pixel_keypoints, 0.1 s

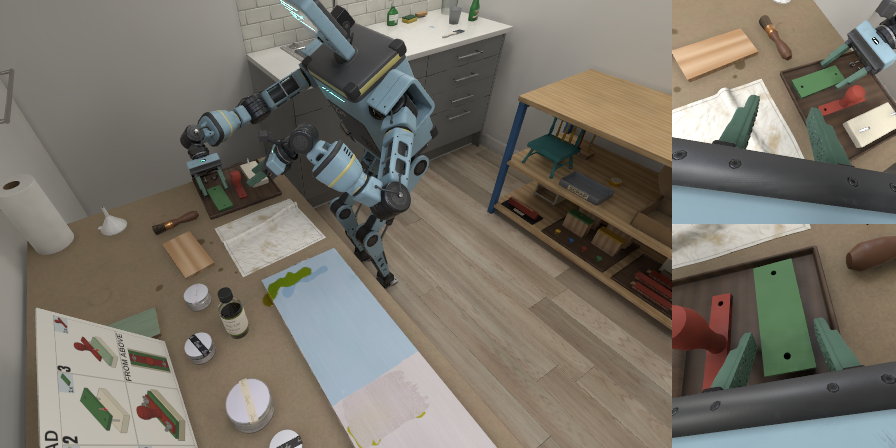R -431 -123 1372, 42 91 -6, -86 37 -35, 63. L -246 -144 1158, -76 44 48, 8 -67 74, 52. Base. Camera 845, -4 -73 -68

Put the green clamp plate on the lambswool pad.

R366402500 B500500500
